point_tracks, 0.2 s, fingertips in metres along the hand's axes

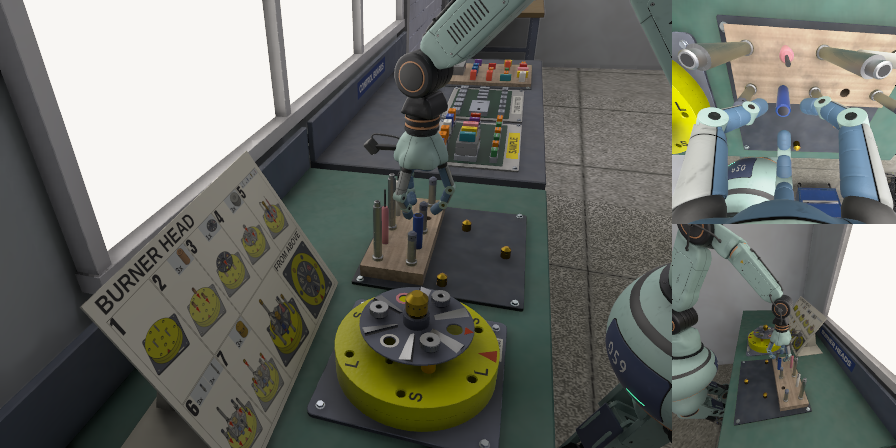R 156 -34 964, 5 85 52, 71 -39 58, 43, tips 0 -29 147, 26 15 146, -26 15 147. Base. Camera 1448, -5 -86 -51
0: (420.2, 145.5, 0.902)
1: (407.3, 211.2, 0.945)
2: (428.0, 198.7, 0.982)
3 thumb: (0.000, -0.029, 0.147)
4 index: (0.026, 0.015, 0.146)
5 middle: (-0.026, 0.015, 0.147)
base: (0.000, 0.000, 0.000)

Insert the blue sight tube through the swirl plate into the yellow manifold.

0: (419.7, 151.0, 0.906)
1: (410.3, 214.0, 0.956)
2: (424.2, 205.5, 0.981)
3 thumb: (0.000, -0.017, 0.143)
4 index: (0.011, 0.007, 0.140)
5 middle: (-0.011, 0.006, 0.141)
